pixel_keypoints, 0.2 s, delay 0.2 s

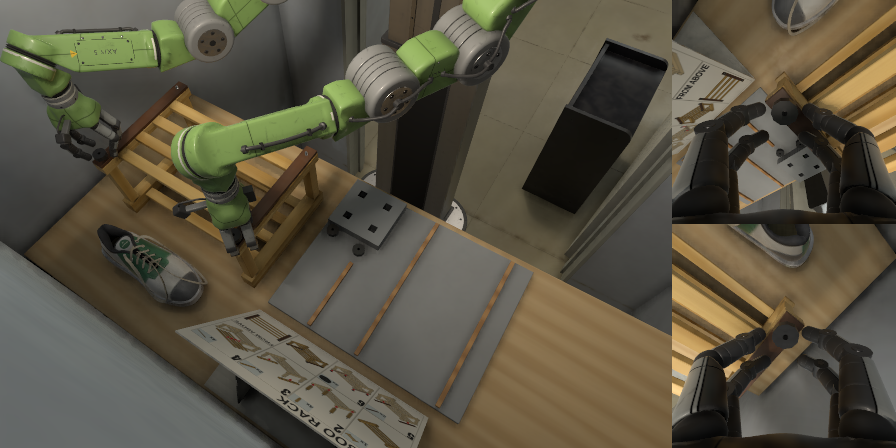R -514 -168 1051, 5 49 87, -99 12 -1, 40, tips 18 -28 147, 18 28 147, -18 24 146, -18 -24 146. L -183 17 931, 5 49 87, -27 -83 49, 40, tips 19 28 147, 18 -28 147, -18 -26 146, -18 26 146. Base. Camera 1024, -4 -49 -87

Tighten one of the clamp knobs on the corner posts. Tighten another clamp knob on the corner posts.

R234328500277377505248394494t500500500i500500500m500503501r500497501 L389458503396490502413526503t500500500i500499500m500499500r500501500 B500500500
